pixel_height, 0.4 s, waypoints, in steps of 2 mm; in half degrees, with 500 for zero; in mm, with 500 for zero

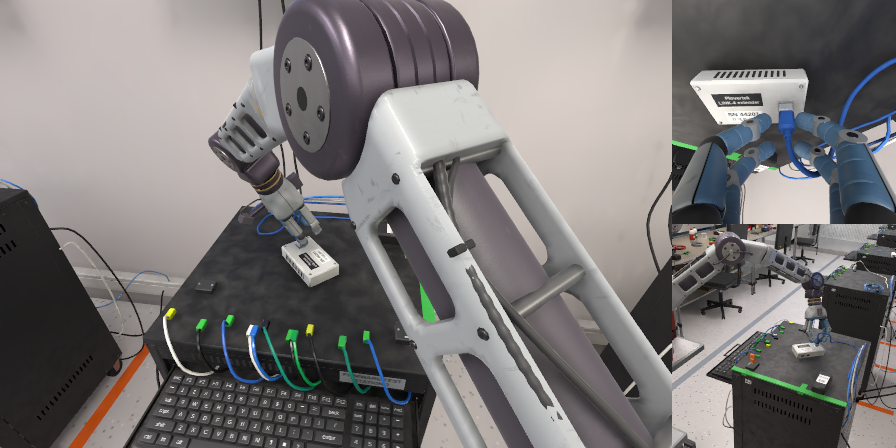R -71 414 601, 36 89 26, -57 -1 82, 26, tips 18 -21 146, 18 21 146, -18 19 146, -18 -19 146. Camera 1441, 0 55 83, 100 0 0

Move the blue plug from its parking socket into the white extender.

R288231519500500500499t500501500i500500500m500503500r500499500
